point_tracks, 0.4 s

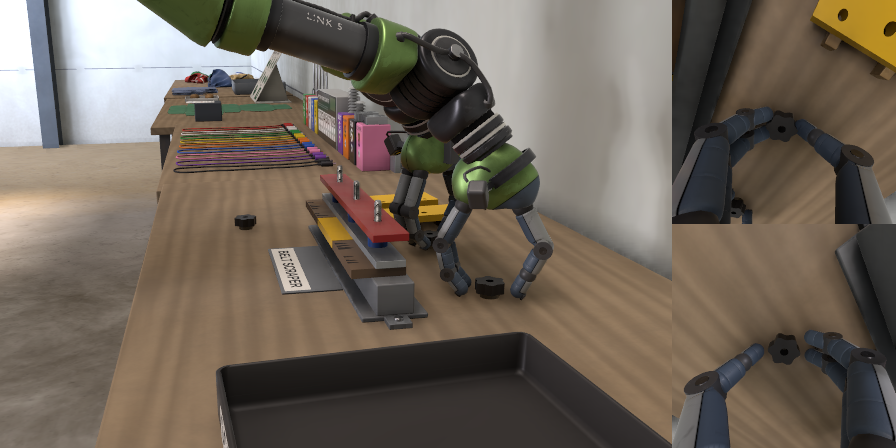R 171 64 794, 1 97 25, -94 -8 33, 44, tips 0 -31 145, 12 30 146, -12 30 146. L 128 14 967, 1 97 25, 82 -15 55, 23, tips 0 20 144, 12 -20 146, -12 -21 146. Base. Camera 280, -1 -97 -25
0: (494.2, 173.9, 0.763)
1: (519.0, 283.8, 0.783)
2: (460.4, 277.9, 0.804)
3: (0.000, -0.031, 0.145)
4: (0.012, 0.030, 0.146)
5: (-0.012, 0.030, 0.146)
10: (432.0, 144.5, 0.937)
11: (441.6, 230.6, 0.979)
12: (417.5, 235.7, 0.956)
13: (0.000, 0.020, 0.144)
14: (0.012, -0.020, 0.146)
15: (-0.012, -0.021, 0.146)
base: (0.000, 0.000, 0.000)

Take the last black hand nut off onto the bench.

0: (494.4, 174.9, 0.763)
1: (519.1, 284.7, 0.783)
2: (460.1, 278.6, 0.804)
3: (0.000, -0.031, 0.146)
5: (-0.012, 0.030, 0.147)
10: (431.4, 149.1, 0.938)
11: (443.0, 234.4, 0.982)
12: (415.4, 240.5, 0.955)
13: (0.000, 0.024, 0.145)
14: (0.012, -0.024, 0.146)
15: (-0.012, -0.024, 0.146)
